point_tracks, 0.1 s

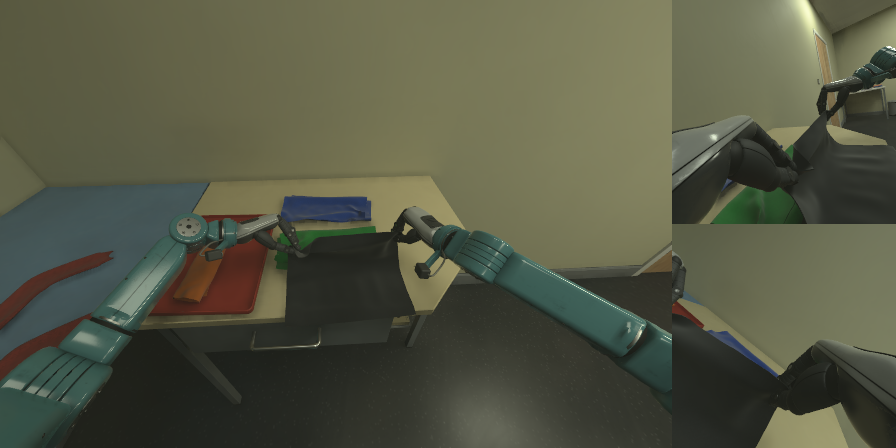R 150 27 605, -28 35 89, -20 -93 31, 0, tips 16 41 125, 23 51 126, 4 48 126. L -102 57 595, 67 61 43, -56 79 -25, 0, tips 14 -39 125, 19 -51 126, 4 -49 126. Base. Head 0 41. Camera 1326, 0 -75 -66
0: (425.9, 215.3, 0.498)
1: (397.1, 237.8, 0.602)
2: (394.9, 230.2, 0.608)
3: (0.016, 0.041, 0.125)
4: (0.023, 0.051, 0.126)
5: (0.004, 0.048, 0.126)
10: (252.6, 215.6, 0.544)
11: (290.5, 249.7, 0.593)
12: (295.4, 243.0, 0.598)
13: (0.014, -0.039, 0.125)
14: (0.019, -0.051, 0.126)
15: (0.004, -0.049, 0.126)
base: (0.000, 0.000, 0.000)
head: (0.000, 0.720)

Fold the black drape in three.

0: (425.9, 221.3, 0.498)
1: (397.2, 242.8, 0.601)
2: (394.9, 235.0, 0.608)
3: (0.017, 0.062, 0.116)
4: (0.020, 0.037, 0.120)
5: (0.005, 0.040, 0.122)
10: (252.8, 220.1, 0.545)
11: (290.5, 253.8, 0.593)
12: (295.5, 247.1, 0.598)
13: (0.017, -0.063, 0.116)
14: (0.019, -0.037, 0.120)
15: (0.005, -0.041, 0.122)
